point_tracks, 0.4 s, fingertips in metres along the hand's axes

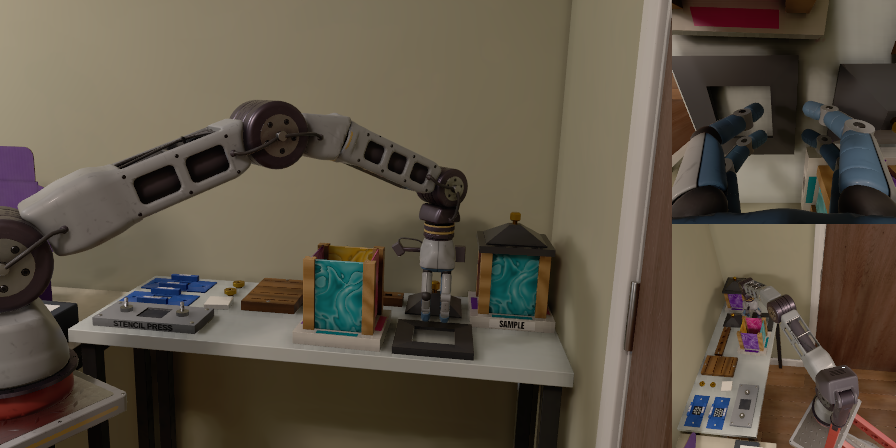R 199 173 1264, -2 98 20, 16 -20 97, 43, tips 18 -30 146, 18 29 147, -18 29 146, -18 -29 146. Base. Camera 470, 1 -98 -20
0: (437.0, 250.9, 1.239)
1: (433.9, 314.1, 1.233)
2: (434.2, 303.8, 1.294)
3 thumb: (0.018, -0.030, 0.146)
4 index: (0.018, 0.029, 0.147)
5 middle: (-0.018, 0.029, 0.146)
6 ring: (-0.018, -0.029, 0.146)
base: (0.000, 0.000, 0.000)

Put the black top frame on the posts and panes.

0: (436.9, 251.6, 1.241)
1: (433.6, 314.7, 1.235)
2: (434.4, 304.4, 1.296)
6 ring: (-0.018, -0.028, 0.146)
